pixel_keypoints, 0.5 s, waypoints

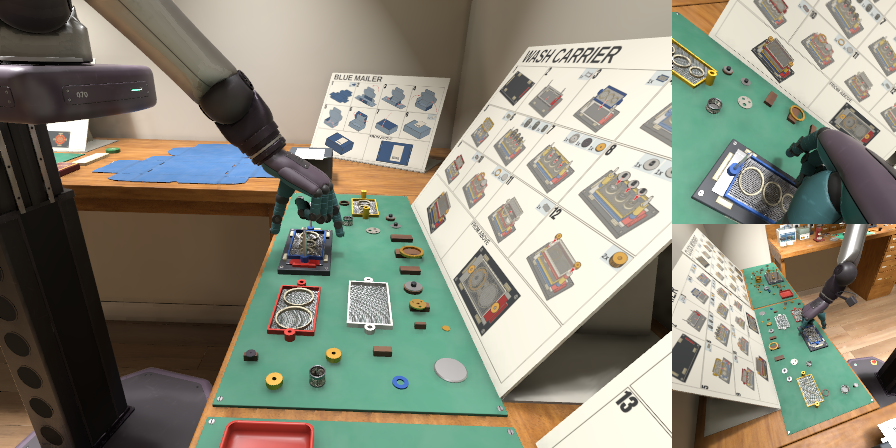R -46 7 632, -3 92 40, 100 4 -3, 65, tips 15 -8 124, 15 100 125, 6 44 74, -10 40 66, -21 39 59. Base. Camera 1186, 3 -92 -39

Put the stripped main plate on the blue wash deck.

R477374494461482494493484496t501524483i501476482m500500500r500500500l500500500 B500500500
